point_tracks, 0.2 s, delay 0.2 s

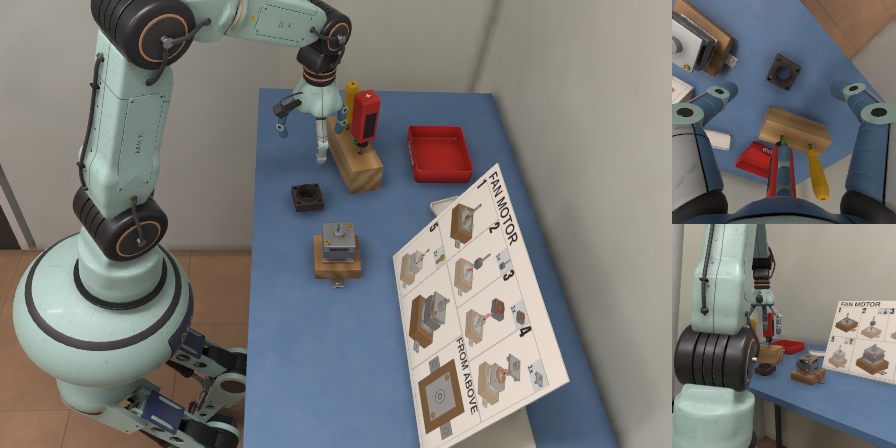R -43 -166 1255, -8 66 75, -20 -74 64, 112, tips 0 -64 147, 56 32 147, -55 32 146. Base. Camera 998, 7 -67 -74
0: (317.2, 89.8, 1.166)
1: (319.7, 162.1, 1.213)
2: (307.6, 118.1, 1.298)
3: (0.000, -0.064, 0.147)
4: (0.056, 0.032, 0.147)
5: (-0.055, 0.032, 0.146)
base: (0.000, 0.000, 0.000)

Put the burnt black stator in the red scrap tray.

0: (310.9, 129.5, 1.229)
1: (314.9, 196.8, 1.276)
2: (302.4, 153.2, 1.360)
3: (0.000, -0.065, 0.146)
